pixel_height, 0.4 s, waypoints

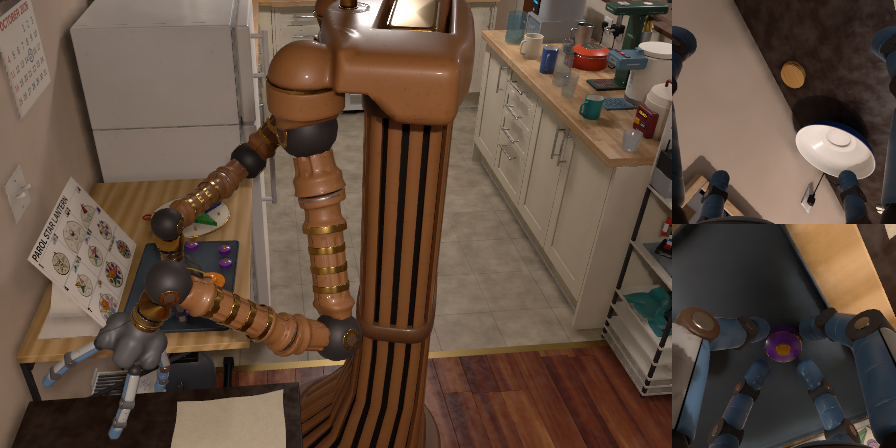R -422 1160 1346, 0 100 0, -97 0 -26, 47, tips 0 -33 179, 33 0 179, 0 34 179, -34 0 179. L -446 946 882, -53 85 -4, 76 50 41, 195, tips 0 110 179, 110 0 179, 0 -110 179, -110 0 179. Base. Camera 1192, 0 55 84, 100 0 0

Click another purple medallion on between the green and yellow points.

R182310025500500500499t500500500i499500500m500500500r500500500 L107381245r500500500 B500500500
